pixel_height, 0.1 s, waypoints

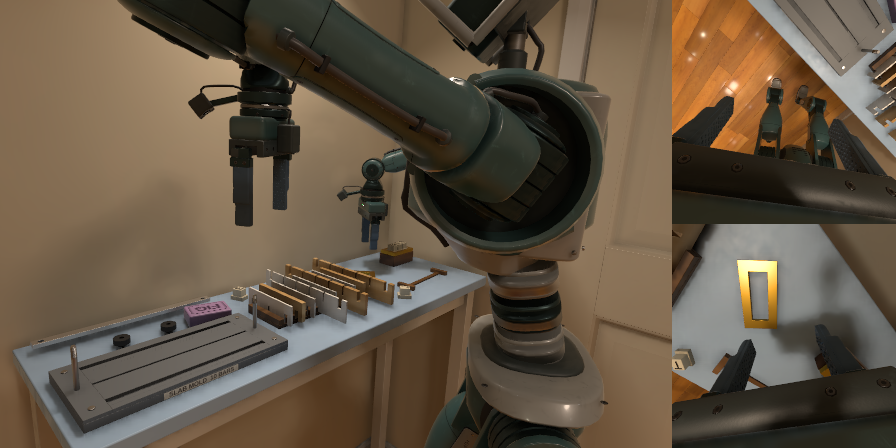R 109 321 1249, 0 100 0, -23 0 97, 70. L -94 114 602, 0 100 0, 25 0 97, 110. Base. Camera 414, 1 21 98, 100 -4 0

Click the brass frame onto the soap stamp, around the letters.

R364243090500511500500 L263207300500500500500 B499500500
